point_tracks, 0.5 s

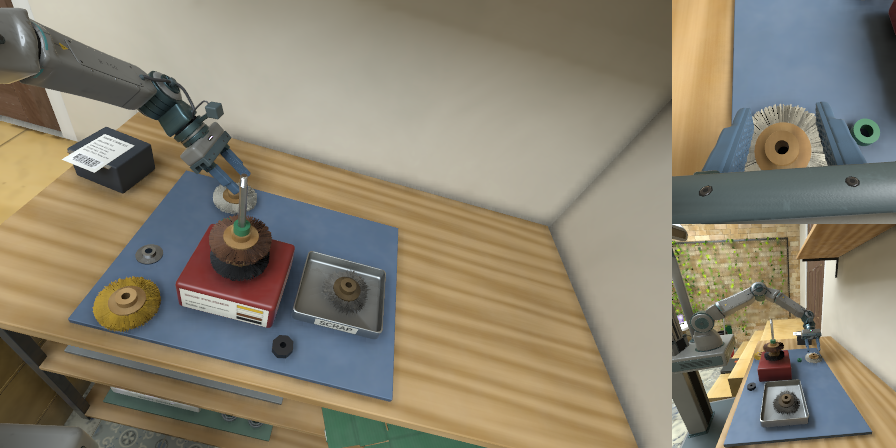R -215 -98 776, 57 66 49, -16 68 -72, 50. Camera 605, 22 -68 -70
0: (197.2, 137.2, 0.717)
1: (243.8, 170.3, 0.801)
2: (232.6, 188.7, 0.751)

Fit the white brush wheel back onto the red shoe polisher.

0: (193.7, 148.1, 0.742)
1: (239.3, 178.8, 0.827)
2: (228.3, 197.3, 0.777)
